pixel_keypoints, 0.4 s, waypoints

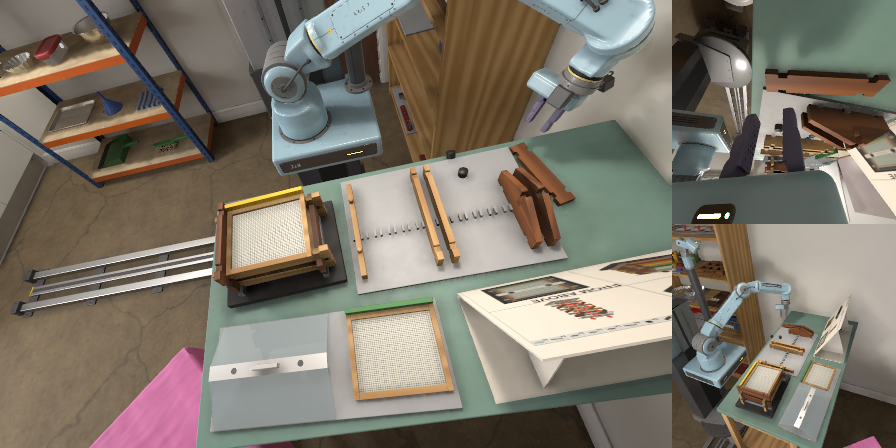R 453 -215 679, -9 57 82, 55 71 -43, 28. Base. Camera 650, -19 -48 -86

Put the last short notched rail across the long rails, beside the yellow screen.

R742298582696359570709379567 B500500500
